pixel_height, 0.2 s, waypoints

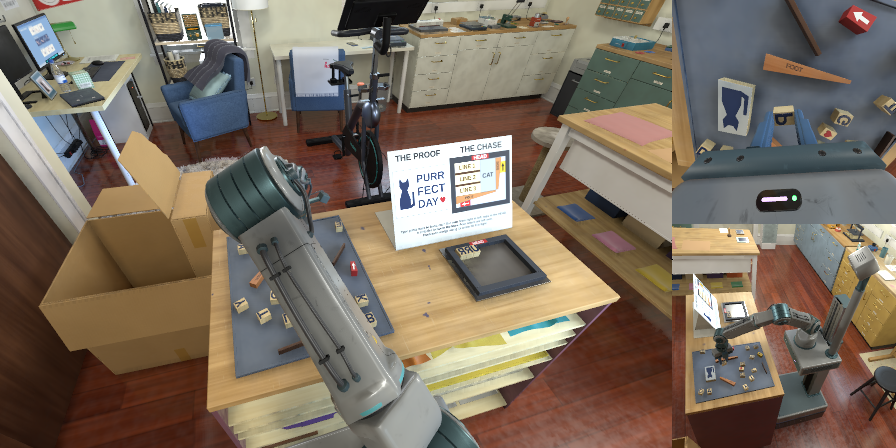R -106 640 618, 0 100 -1, 57 -1 -82, 29. Base. Camera 719, 0 67 75, 100 0 0

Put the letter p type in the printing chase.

R317245087500505500471 B500500500
